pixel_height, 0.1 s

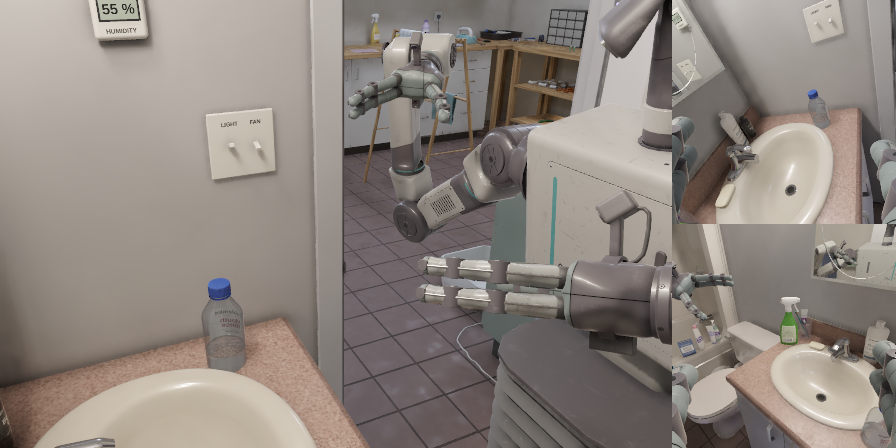R 98 197 866, -38 25 -89, -92 -2 39, 126, tips 0 -75 146, 12 74 147, -12 74 147. L 129 259 435, -75 25 61, 65 42 64, 126, tips 0 75 145, 12 -74 147, -12 -74 147. Camera 649, 0 41 91, 100 0 0

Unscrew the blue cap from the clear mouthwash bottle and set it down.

R397110452 L476283389t500499500i500501500m500501500
